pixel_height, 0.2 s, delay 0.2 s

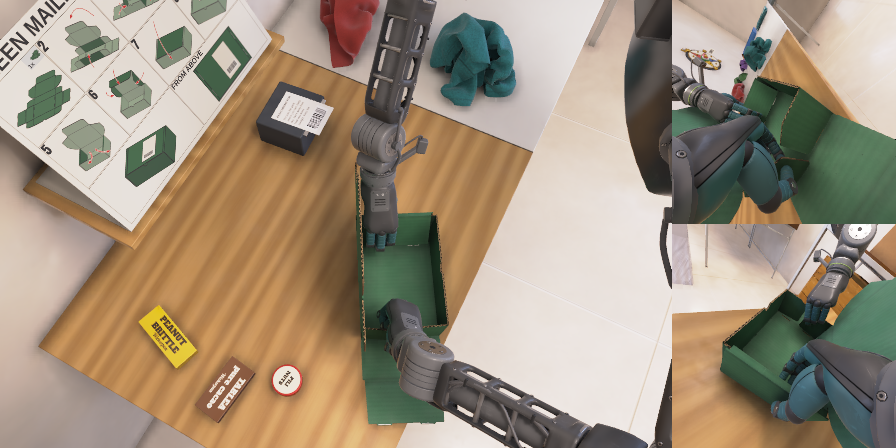R 52 1094 505, -3 99 15, 3 15 -99, 33, tips 16 28 124, 21 76 125, 4 75 125, -13 72 122. L 49 1103 291, -43 90 4, -19 -4 -98, 0, tips 22 -35 106, 20 -48 108, 7 -45 61, -10 -43 55. Base. Camera 1138, -4 91 42, 100 4 0

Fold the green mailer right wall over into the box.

R382223044500500500496t499505500i499500500m500501500r500499500 L384331031500500500500t501485490i504515489m500500502r500500500 B500500500
